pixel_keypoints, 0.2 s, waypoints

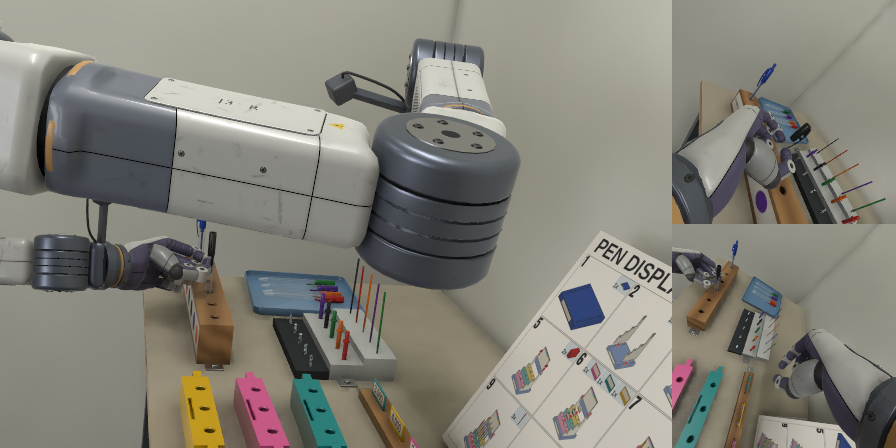R 71 16 1014, -13 96 23, 4 -23 97, 3, tips 15 34 124, 16 60 125, 6 44 74, -10 40 66, -21 39 60. L -174 67 1247, 94 30 16, 8 26 -96, 4, tips 18 -33 106, 18 -59 108, 6 -45 63, -10 -42 56, -22 -42 51. Camera 1245, 13 -96 -23

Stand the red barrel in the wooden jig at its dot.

R575367500560523498559514502t500500500i500501500m500500500r500500500l500500500 L287522497368563499369556495t500501500i500499500m500502507r500502506l501503503
